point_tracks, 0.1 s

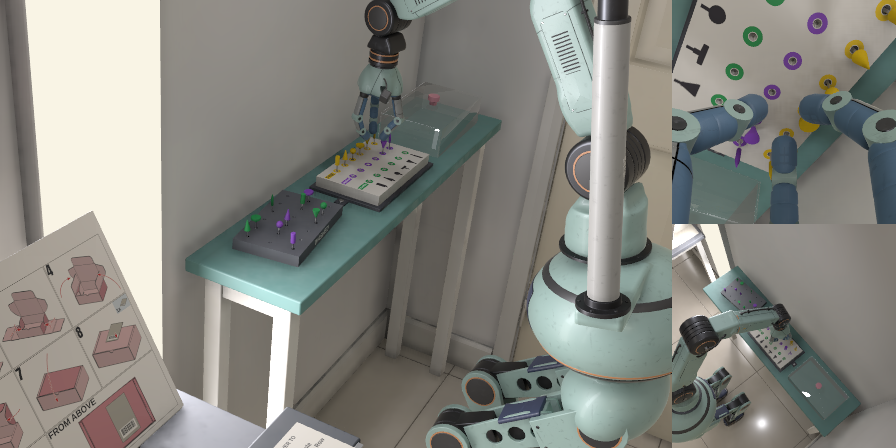R 81 -195 1950, -9 87 49, -89 -29 35, 24, tips 0 -20 147, 17 10 147, -17 10 147. Base. Camera 872, 9 -87 -49
0: (380.1, 76.7, 1.891)
1: (383.1, 133.2, 1.942)
2: (364.0, 127.7, 1.958)
3: (0.000, -0.020, 0.147)
4: (0.017, 0.010, 0.147)
5: (-0.017, 0.010, 0.147)
base: (0.000, 0.000, 0.000)

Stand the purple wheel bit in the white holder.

0: (365.4, 84.9, 1.852)
1: (369.0, 142.4, 1.903)
2: (349.4, 136.9, 1.918)
4: (0.018, 0.010, 0.147)
